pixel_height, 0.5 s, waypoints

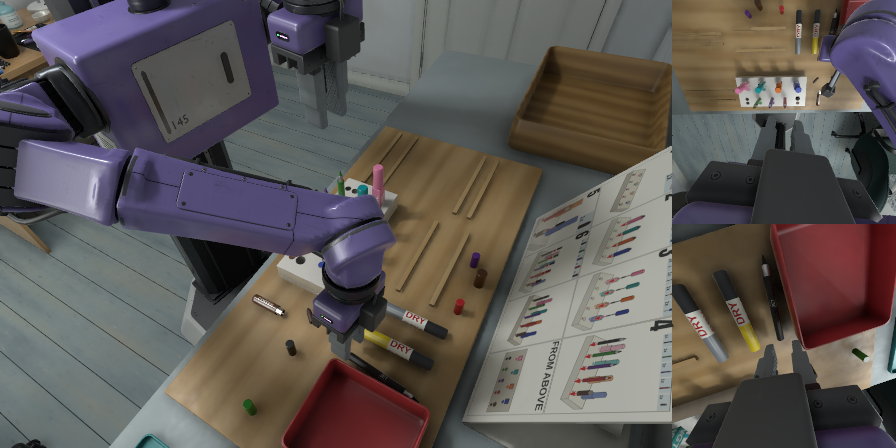R -24 546 265, -8 99 -11, -59 -14 -80, 24. L -33 279 439, 0 100 0, -68 0 -74, 24. Base. Camera 610, -6 74 67, 100 7 0

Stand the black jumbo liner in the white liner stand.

R348351028500499500492 L325109331 B500500500
